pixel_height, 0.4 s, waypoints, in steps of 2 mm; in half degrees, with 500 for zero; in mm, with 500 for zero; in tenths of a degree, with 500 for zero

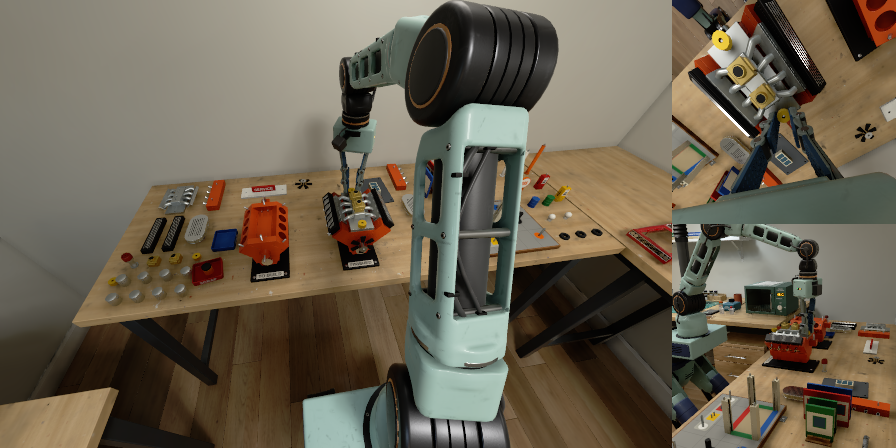R 46 436 584, 0 100 -1, -97 0 23, 19. Base. Camera 1393, 0 71 70, 100 0 0

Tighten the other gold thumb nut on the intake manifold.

R351185478500564500492 B500500500
